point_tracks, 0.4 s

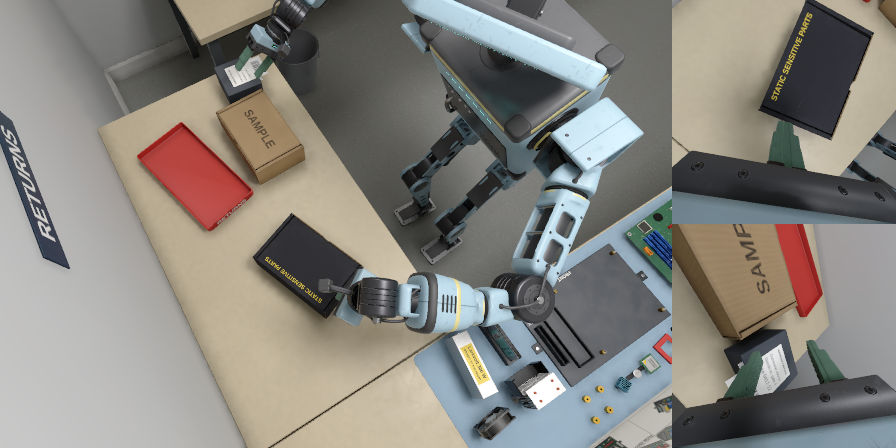R -250 -444 1235, -66 58 48, -59 -1 -80, 62. L 13 168 994, -32 15 94, 46 -84 29, 0. Base. Camera 1958, 0 -35 -94
0: (272.7, 35.6, 1.177)
1: (258.7, 72.8, 1.267)
2: (237.1, 64.2, 1.202)
10: (360.1, 296.2, 0.882)
11: (342.8, 291.7, 0.997)
12: (338.8, 299.4, 0.991)
base: (0.000, 0.000, 0.000)

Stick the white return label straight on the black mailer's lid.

0: (298.8, 16.7, 1.225)
1: (280.2, 52.5, 1.310)
2: (262.1, 42.0, 1.241)
10: (360.1, 296.2, 0.882)
11: (342.8, 291.7, 0.997)
12: (338.9, 299.4, 0.991)
